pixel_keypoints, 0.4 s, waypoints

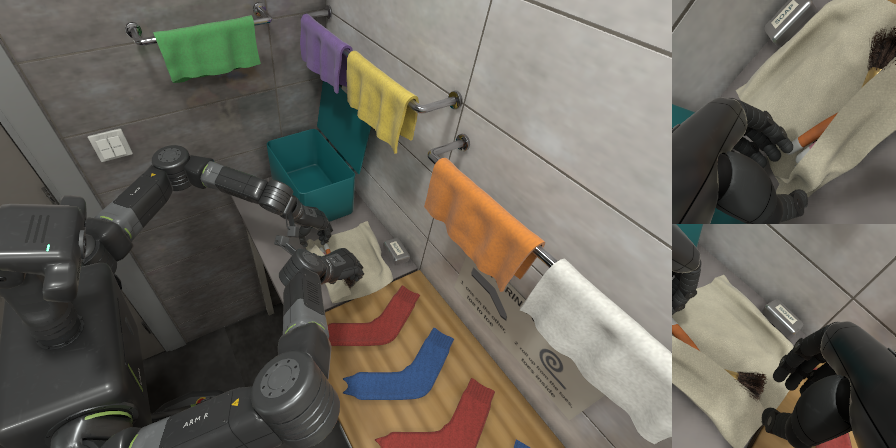R 9 132 993, 6 54 84, 75 -58 31, 26, tips 15 26 125, 21 67 125, 4 67 125, -13 67 121, -28 70 109. L -65 53 1136, -9 66 75, -94 19 -27, 37, tips 15 -21 124, 21 -73 125, 4 -73 125, -13 -73 122, -28 -76 109. Base. Camera 1755, 0 -69 -73

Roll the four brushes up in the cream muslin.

R500542500t500500500i500500500r500500500l500500500 L480492513470534513485529511t500500500i500500500m500500500r500500500l500500500
